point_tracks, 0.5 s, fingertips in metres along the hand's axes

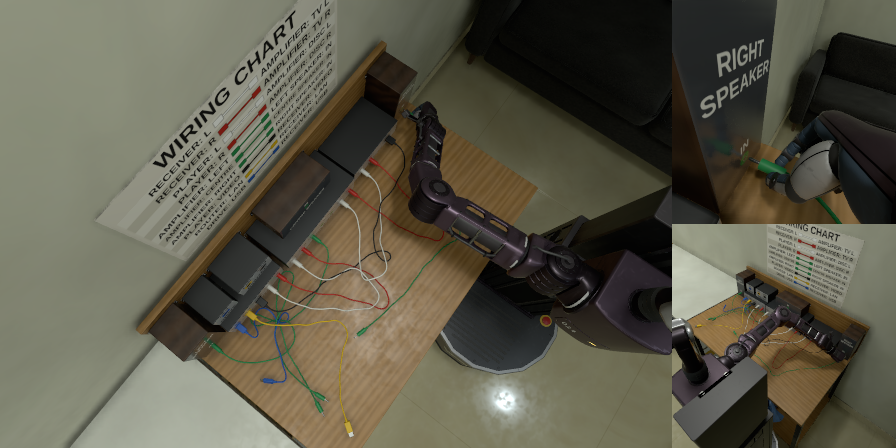R 242 -345 1321, -39 -7 92, 60 -77 19, 2, tips 14 30 104, 13 50 105, 6 38 54, -8 36 48, -18 35 43. Base. Camera 1240, 0 -24 -97
0: (434.6, 107.0, 1.211)
1: (409.6, 116.4, 1.319)
2: (413.5, 111.4, 1.323)
3 thumb: (0.014, 0.030, 0.104)
4 index: (0.013, 0.050, 0.105)
5 middle: (0.006, 0.038, 0.054)
6 ring: (-0.008, 0.036, 0.048)
7 little: (-0.018, 0.035, 0.043)
base: (0.000, 0.000, 0.000)

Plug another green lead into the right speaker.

0: (430.7, 106.0, 1.211)
1: (406.6, 114.5, 1.320)
2: (410.5, 110.0, 1.324)
3 thumb: (0.015, 0.037, 0.102)
4 index: (0.014, 0.043, 0.103)
5 middle: (0.005, 0.038, 0.053)
6 ring: (-0.008, 0.036, 0.047)
